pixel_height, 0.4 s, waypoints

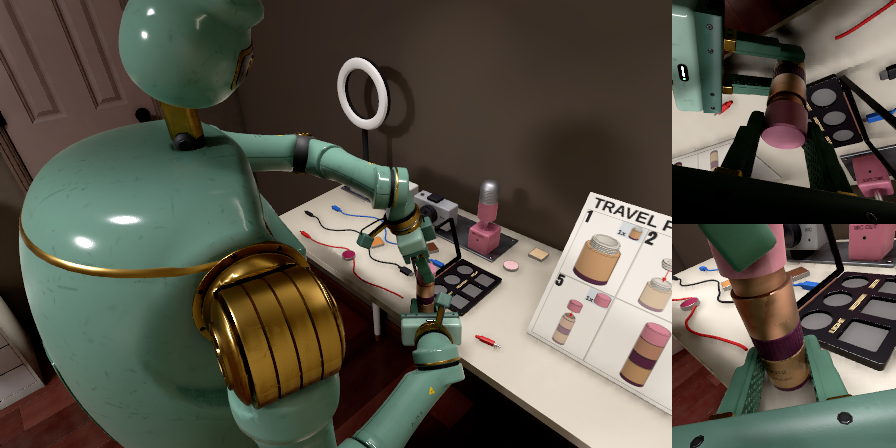R 132 677 675, 7 27 96, 100 0 -7, 37. L 133 583 679, 35 94 -1, 3 0 100, 37. Base. Camera 704, -5 56 83, 100 9 0

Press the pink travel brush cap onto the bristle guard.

R424304026500500501463 L425271116500500489490 B500500500
